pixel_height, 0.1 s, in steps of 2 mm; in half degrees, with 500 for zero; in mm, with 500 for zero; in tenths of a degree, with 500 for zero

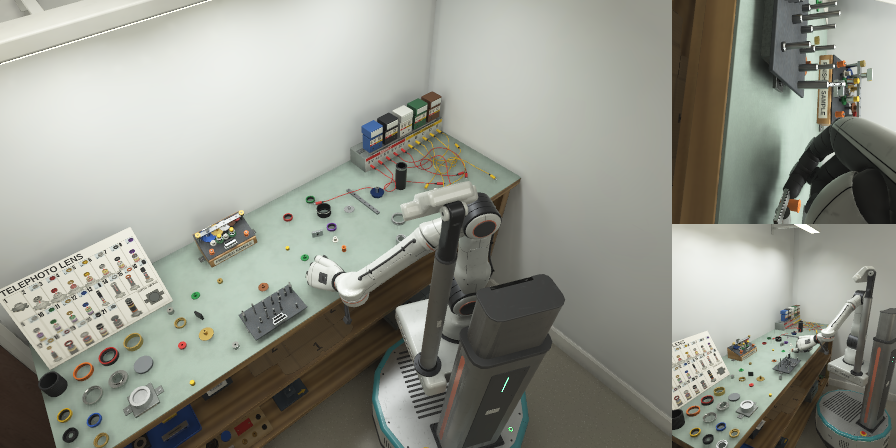R -103 1272 976, 20 68 71, -96 0 27, 19, tips 24 38 155, 25 94 157, 9 63 95, -14 59 85, -30 57 77. Base. Camera 2110, -5 72 69, 100 7 0

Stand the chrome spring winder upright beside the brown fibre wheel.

R326274419484496505485t499505499i500495499m500500498r500500498l500501498 B500500500
